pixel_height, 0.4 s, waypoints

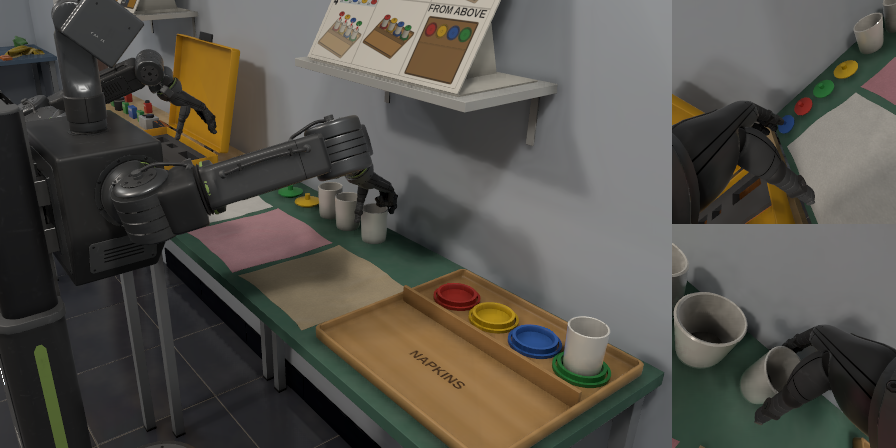R 84 578 1350, 0 100 0, 81 0 59, 81, tips 12 -7 104, 20 86 105, 5 87 105, -8 33 56, -18 33 50. L -363 463 1610, 0 100 0, -81 0 -58, 81, tips 13 10 103, 18 -89 104, 3 -90 105, -11 -90 102, -24 -88 86. Base. Camera 645, 0 41 91, 100 0 0

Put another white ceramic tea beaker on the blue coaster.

R373212066500500500489t500507500i500495500m500494500r500500500l500500500 L195132182 B500500500
